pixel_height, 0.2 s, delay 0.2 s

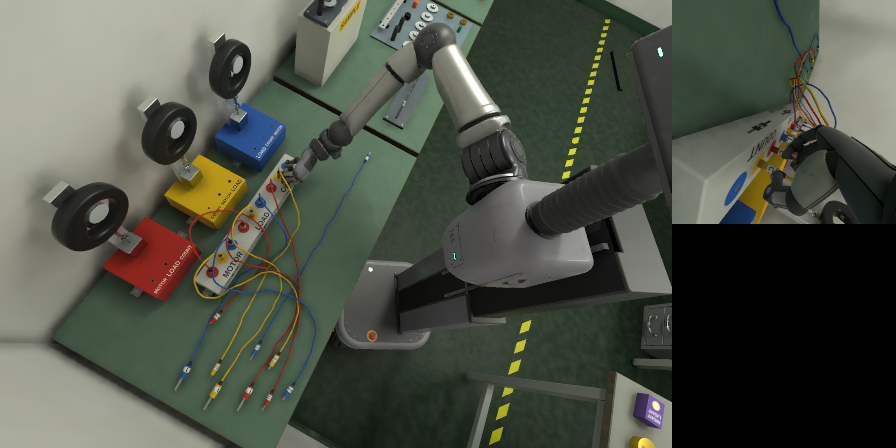R -15 817 462, -80 58 14, -16 0 -99, 10, tips 14 24 91, 15 55 91, 5 36 62, -9 33 55. Base. Camera 891, 16 92 36, 99 -17 0

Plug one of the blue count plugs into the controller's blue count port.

R282172077500500500501t500499500i500500500m500500500r500500500
